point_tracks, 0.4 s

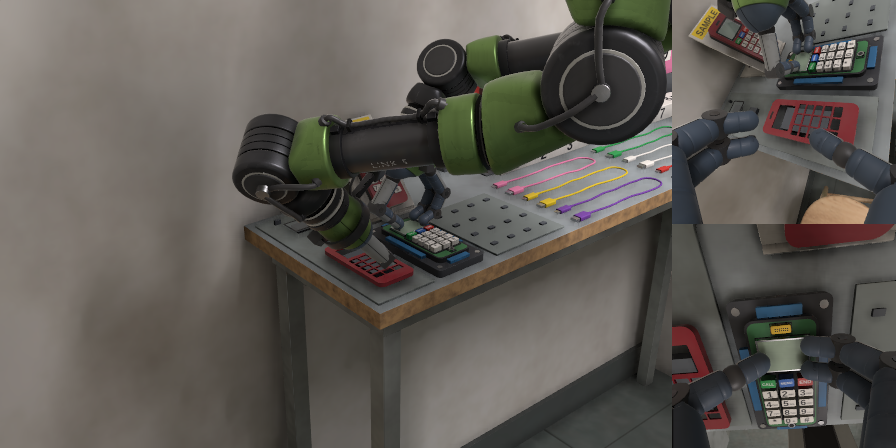R 108 4 1196, 2 91 42, 81 -27 53, 24, tips 0 -20 128, 12 21 130, -12 20 130. L 26 4 1051, 20 11 97, 69 69 -22, 40, tips 0 29 130, 12 -28 131, -12 -28 131. Base. Camera 534, -3 -90 -42
0: (408.5, 150.3, 1.145)
1: (396.1, 229.6, 1.184)
2: (418.0, 221.8, 1.207)
3: (0.000, -0.020, 0.128)
4: (0.012, 0.021, 0.130)
5: (-0.012, 0.020, 0.130)
10: (336.5, 215.2, 0.935)
11: (371.0, 241.5, 1.045)
12: (339.0, 210.2, 1.058)
13: (0.000, 0.029, 0.130)
14: (0.012, -0.028, 0.131)
15: (-0.012, -0.028, 0.131)
base: (0.000, 0.000, 0.000)

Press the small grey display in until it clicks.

0: (409.3, 140.3, 1.139)
1: (390.0, 223.1, 1.171)
2: (426.3, 210.2, 1.209)
3: (0.000, -0.034, 0.130)
4: (0.012, 0.031, 0.131)
5: (-0.012, 0.033, 0.132)
10: (335.7, 215.0, 0.936)
11: (370.3, 241.4, 1.046)
12: (338.4, 210.2, 1.059)
13: (0.000, 0.030, 0.130)
